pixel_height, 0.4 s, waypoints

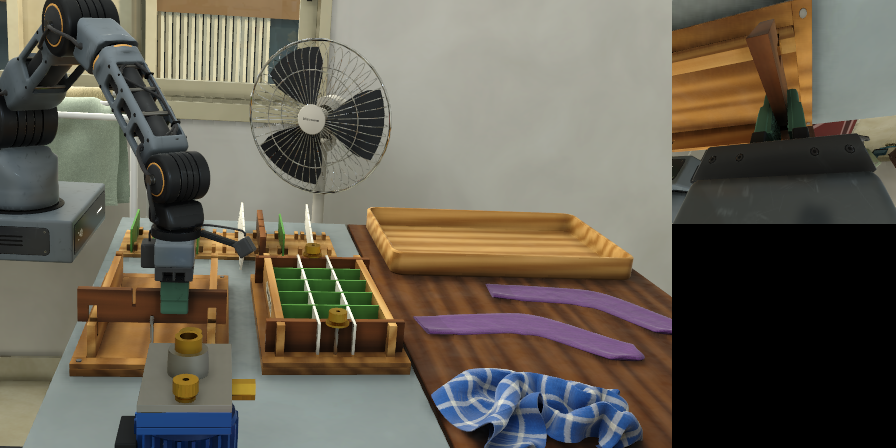R -205 465 1175, 0 100 0, 12 0 -99, 12. Base. Camera 563, 2 27 96, 100 -7 0

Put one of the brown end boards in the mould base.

R174308089500500500488 B500500500
